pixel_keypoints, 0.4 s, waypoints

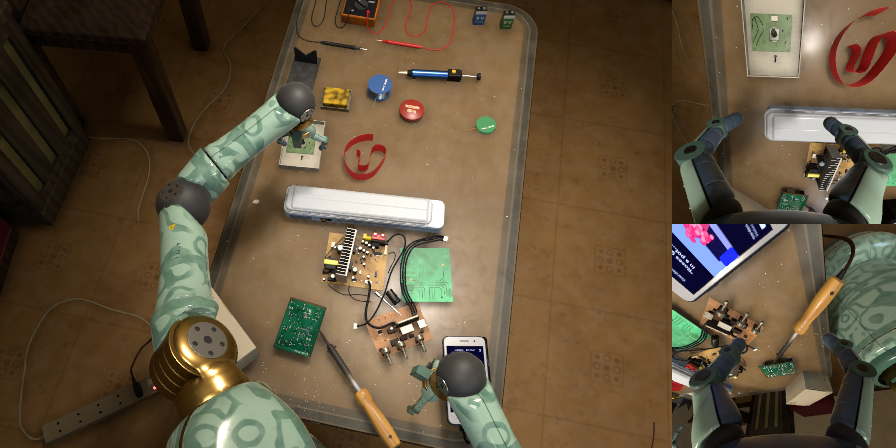R 135 264 1030, -20 33 92, -46 80 -39, 61, tips 0 -37 96, 0 36 97. L -64 -150 1233, 2 31 95, 99 12 -6, 62, tips 0 36 92, 0 -36 92. Camera 1175, -1 -43 -90

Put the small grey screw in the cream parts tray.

done
